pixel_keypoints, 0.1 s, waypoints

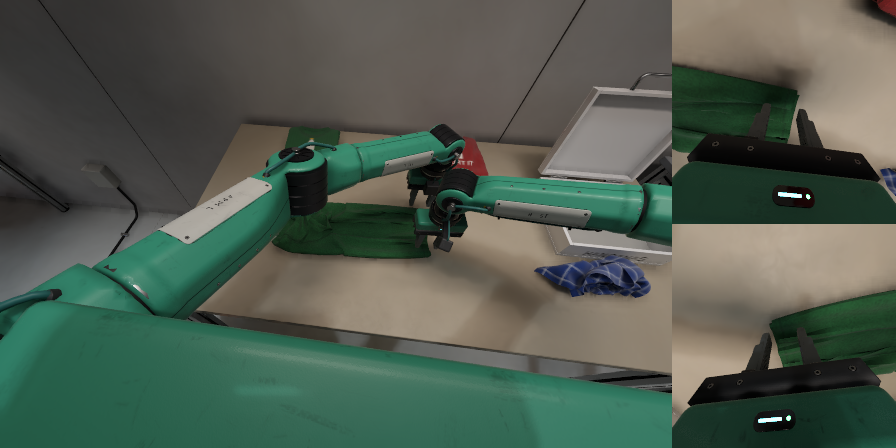R 244 52 703, 0 57 82, -100 -7 4, 38. L 251 -67 785, 0 57 82, 100 6 -5, 39. Base. Head 8 55. Camera 1476, 0 -57 -82

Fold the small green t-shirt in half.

R603491517599530515578528515 L593426514591470512571468512 B500500500 E499497
